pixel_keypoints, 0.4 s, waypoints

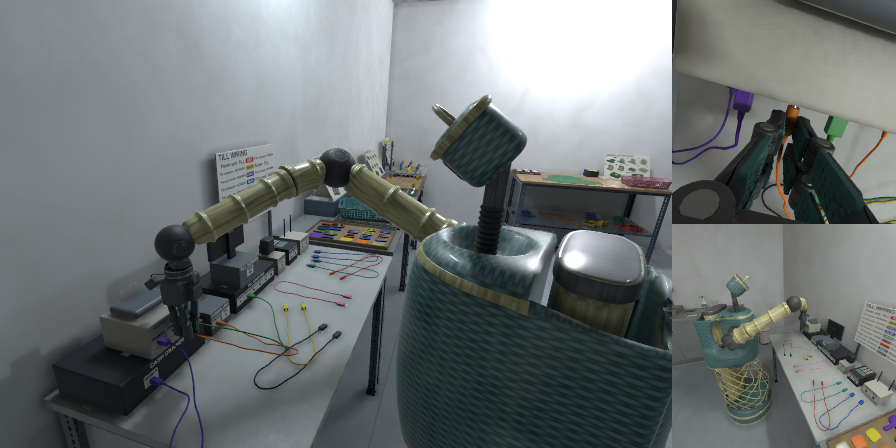R -378 263 887, -2 95 32, 32 -29 90, 11. Base. Camera 1474, 2 -95 -31

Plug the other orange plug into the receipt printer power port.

R341589504344656509350649498 B500500500
